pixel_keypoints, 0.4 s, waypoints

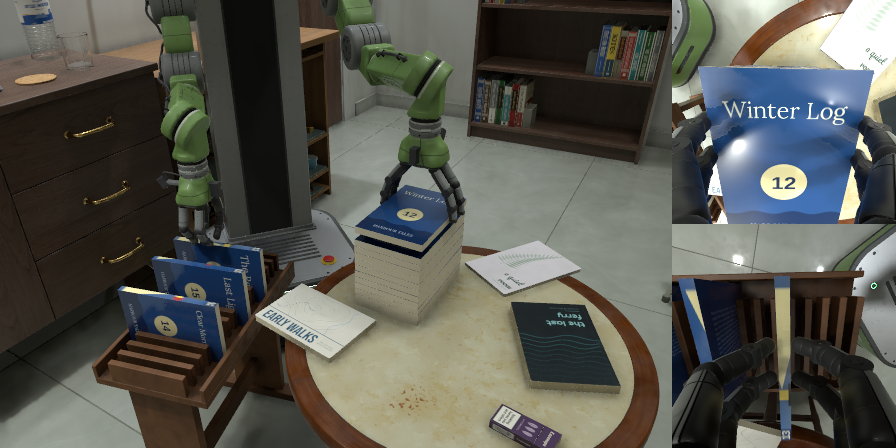R -284 27 1197, 4 87 49, 30 -48 83, 14, tips 18 -15 147, 18 15 147, -18 15 146, -18 -15 147. L 170 -39 1100, 3 88 48, 84 24 -49, 126, tips 19 75 145, 18 -74 146, -18 -73 146, -18 75 145. Base. Camera 1150, -4 -87 -49

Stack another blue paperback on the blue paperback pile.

R364454508370533509375523505t500505500i500495500m500496501r500505500 L585395507615490508552468504t500486504i500517505m500522505r500478506 B500500500
